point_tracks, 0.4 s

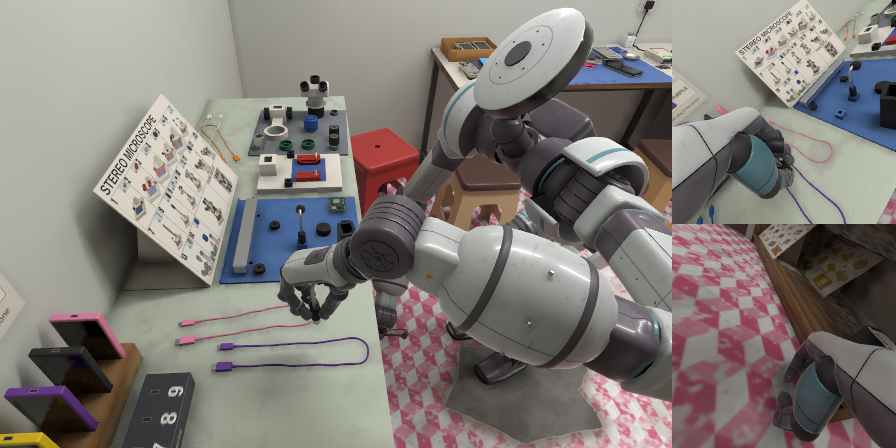R 126 580 1568, 1 75 66, -57 54 -61, 7, tips 24 39 134, 26 77 135, 9 54 93. L -34 145 697, 0 76 65, 94 22 -26, 5, tips 22 -44 152, 34 -68 154, 9 -71 154. Base. Camera 1478, -1 -76 -65
0: (369.1, 356.2, 1.489)
1: (369.5, 370.3, 1.576)
2: (365.9, 375.6, 1.560)
3: (0.024, 0.039, 0.134)
4: (0.026, 0.077, 0.135)
5: (0.009, 0.054, 0.093)
10: (312.5, 258.3, 0.619)
11: (322.2, 309.2, 0.694)
12: (308.6, 305.1, 0.701)
13: (0.022, -0.044, 0.152)
14: (0.034, -0.068, 0.154)
15: (0.009, -0.071, 0.154)
base: (0.000, 0.000, 0.000)

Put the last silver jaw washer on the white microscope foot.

0: (367.5, 357.7, 1.503)
1: (367.9, 371.6, 1.590)
2: (364.3, 376.8, 1.574)
3: (0.024, 0.039, 0.133)
4: (0.026, 0.077, 0.136)
5: (0.009, 0.055, 0.093)
10: (312.5, 258.2, 0.619)
11: (320.8, 308.7, 0.695)
12: (310.0, 305.5, 0.700)
13: (0.024, -0.066, 0.144)
14: (0.031, -0.057, 0.150)
15: (0.008, -0.057, 0.147)
